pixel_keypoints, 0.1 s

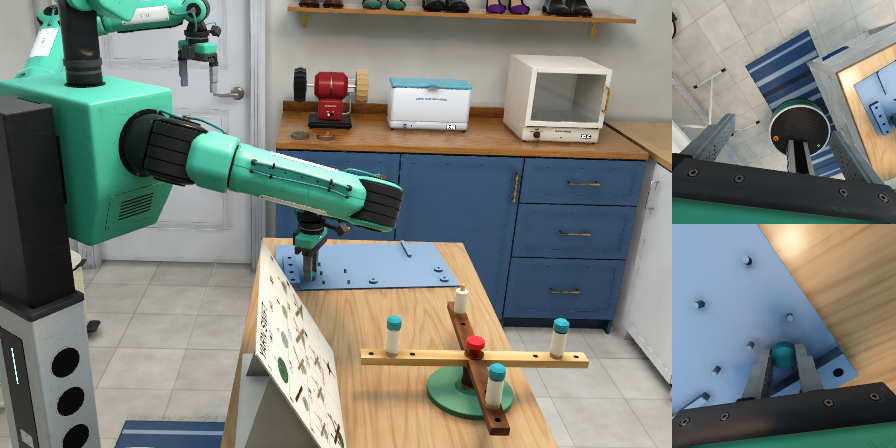R -66 128 1829, -3 93 37, -34 34 -88, 26. L -392 -397 2012, -4 93 37, 80 25 -55, 110. Base. Camera 818, 4 -93 -37

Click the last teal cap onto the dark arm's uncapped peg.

R476502496476564490473569503 L361228500 B500500500
